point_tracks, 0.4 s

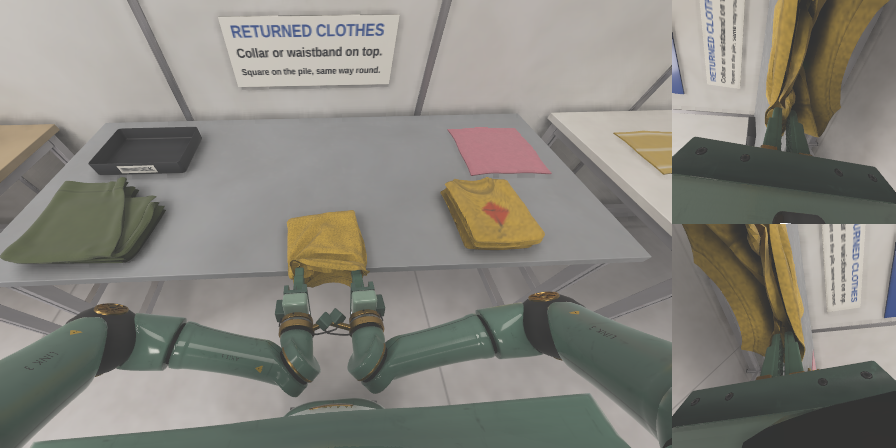R 48 118 613, -8 -61 78, -2 -79 -62, 5. L -87 124 611, -7 -61 79, 2 79 61, 8. Base. Head -4 52. Camera 585, 0 -62 -79
0: (363.3, 316.5, 0.518)
1: (354.6, 275.1, 0.620)
2: (354.9, 268.3, 0.605)
10: (296.5, 319.3, 0.516)
11: (299.6, 277.9, 0.620)
12: (298.3, 270.3, 0.603)
base: (0.000, 0.000, 0.000)
head: (-0.070, 0.907)

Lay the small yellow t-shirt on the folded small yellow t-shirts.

0: (363.2, 317.9, 0.517)
1: (354.6, 275.5, 0.617)
2: (354.9, 270.0, 0.605)
10: (296.3, 319.8, 0.515)
11: (299.4, 278.0, 0.618)
12: (298.2, 270.7, 0.602)
